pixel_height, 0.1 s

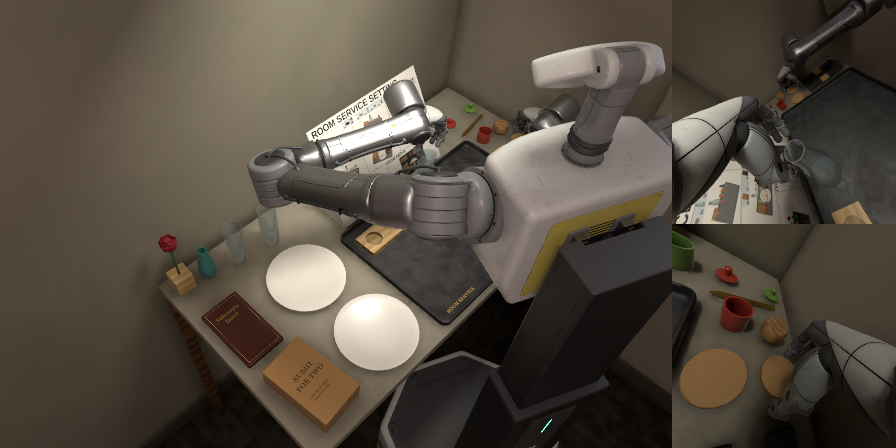R 595 1267 1372, 0 100 1, -24 -1 97, 53, tips 11 2 134, 16 94 135, 7 47 80, -11 43 71. L 239 1044 1101, 0 100 0, -71 0 -71, 46, tips 14 -20 134, 26 -82 135, 7 -82 136, -11 -78 131. Base. Camera 1282, 0 78 63, 100 0 0

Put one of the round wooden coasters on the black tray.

R521138014501500500481t501506500i500495500m500500500r500500500 L420142259501496501512t498506500i499494500m500495500r500490500 B500500500
